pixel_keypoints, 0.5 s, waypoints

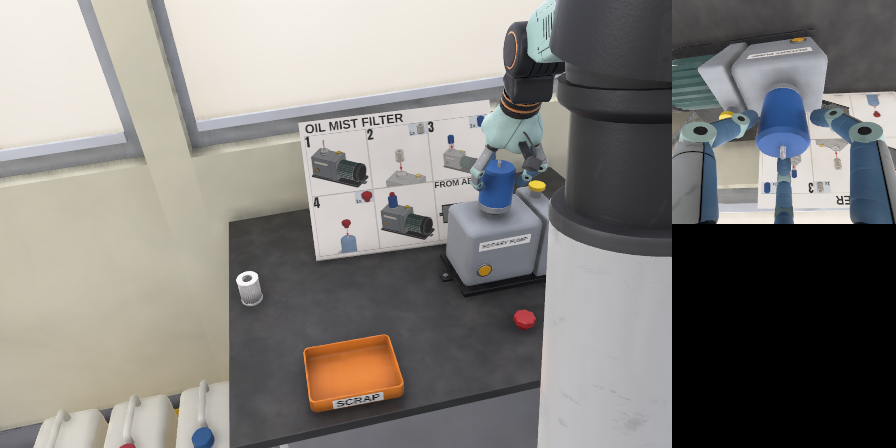R 290 -92 856, 6 59 80, -91 -31 29, 67, tips 0 -41 146, 36 21 146, -36 21 146. Base. Camera 1408, -8 -82 -57

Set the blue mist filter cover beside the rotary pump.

R676352505677435508642419500t500505500i492495500m505497500 B500500500
